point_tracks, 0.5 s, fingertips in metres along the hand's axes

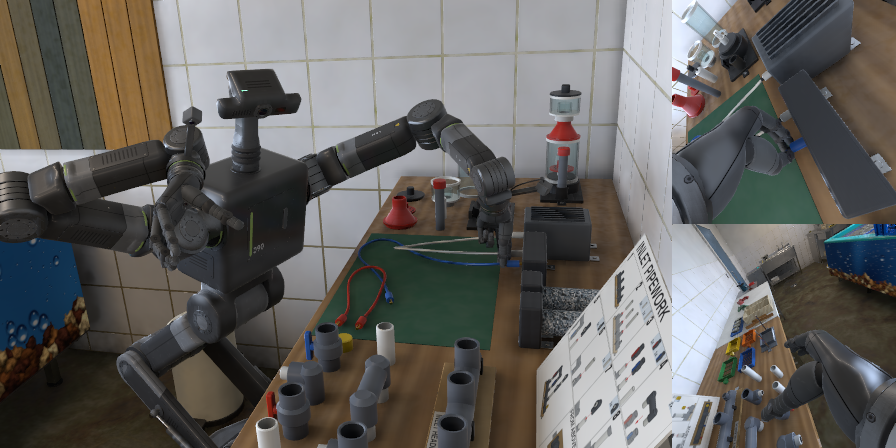R -199 21 1021, 68 62 -40, -70 36 -62, 96, tips 15 -12 123, 21 106 124, 4 106 125, -13 107 122, -28 104 102. L 374 81 1499, 5 99 13, -25 14 -96, 3, tips 16 -36 124, 24 -57 126, 9 -52 125, -10 -40 60, -21 -40 54. Base. Camera 669, -7 -93 -35
0: (159.8, 189.5, 1.069)
1: (234.8, 222.9, 1.057)
2: (172.6, 251.4, 0.985)
3 thumb: (0.015, -0.012, 0.123)
4 index: (0.021, 0.106, 0.124)
5 middle: (0.004, 0.106, 0.125)
6 ring: (-0.013, 0.107, 0.122)
7 little: (-0.028, 0.104, 0.102)
10: (501.0, 206.1, 1.484)
11: (502.0, 260.3, 1.488)
12: (502.1, 258.3, 1.510)
13 thumb: (0.016, -0.036, 0.124)
14 index: (0.024, -0.057, 0.126)
15 middle: (0.009, -0.052, 0.125)
16 ring: (-0.010, -0.040, 0.060)
17 little: (-0.021, -0.040, 0.054)
base: (0.000, 0.000, 0.000)

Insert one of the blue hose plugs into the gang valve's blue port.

0: (159.3, 189.3, 1.070)
1: (234.2, 222.7, 1.058)
2: (172.0, 251.1, 0.986)
10: (505.3, 205.0, 1.480)
11: (506.3, 259.2, 1.486)
12: (506.3, 257.6, 1.505)
13 thumb: (0.019, -0.066, 0.111)
14 index: (0.020, -0.040, 0.119)
15 middle: (0.005, -0.037, 0.117)
16 ring: (-0.010, -0.042, 0.056)
17 little: (-0.021, -0.041, 0.052)
